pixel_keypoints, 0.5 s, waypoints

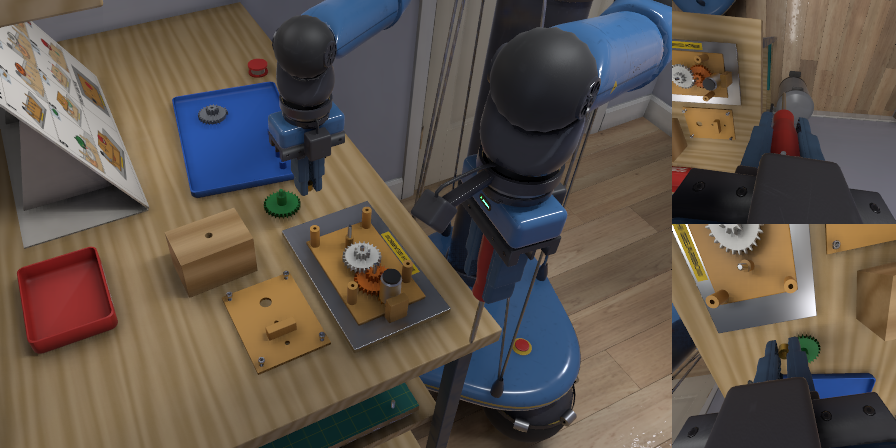R -41 -62 950, -1 70 72, -89 31 -32, 12. L 151 51 632, -1 70 71, 34 67 -66, 27. Base. Camera 723, 0 -70 -72

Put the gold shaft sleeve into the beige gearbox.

R532408391535507400522515403 L676440500656587514646564486 B500500500
